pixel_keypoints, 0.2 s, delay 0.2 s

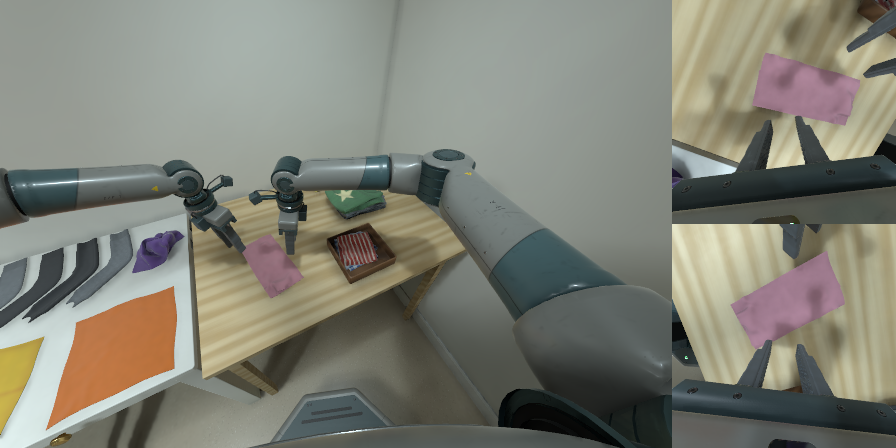R -142 64 709, -12 69 72, -5 -73 69, 42. L -316 67 703, 14 66 74, 87 28 -41, 40. Base. Camera 660, 0 -68 -73

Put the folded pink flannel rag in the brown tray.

R452486523454537519452514517 L381501487407545485398529497 B500500500
